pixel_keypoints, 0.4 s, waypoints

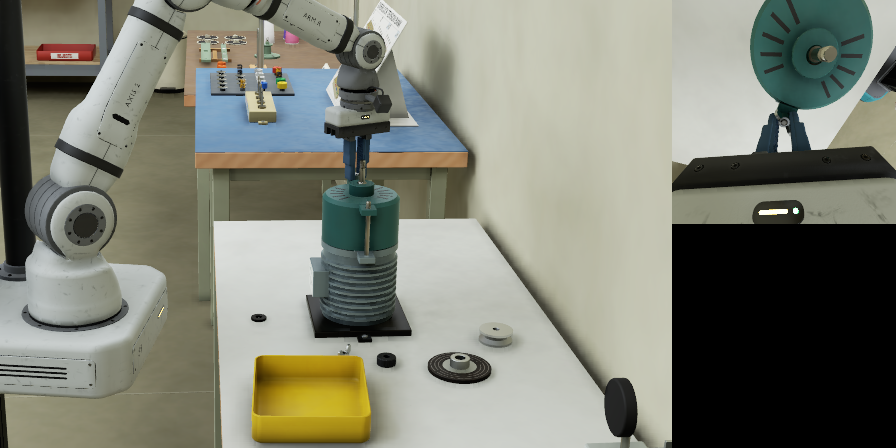R 35 -94 2019, -3 95 32, -84 15 -52, 14. Base. Camera 1531, 3 -95 -32

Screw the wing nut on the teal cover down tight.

R521324500530418502507424498 B500500499
